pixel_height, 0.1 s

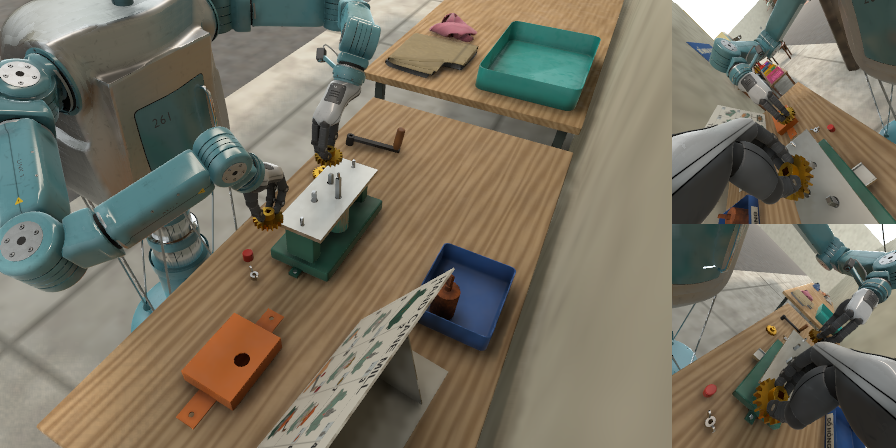R -127 604 668, -1 100 0, 49 0 87, 18, tips 16 30 124, 22 63 125, 5 64 125. L -11 563 820, -1 100 1, 44 0 90, 18, tips 16 -32 124, 21 -63 125, 4 -65 125. Base. Camera 797, 1 69 72, 100 -1 0

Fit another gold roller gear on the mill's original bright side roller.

R272208193500500499485t501520493i499488496m500492497 L335156225499498500485t502480492i499513495m500507497 B500500500
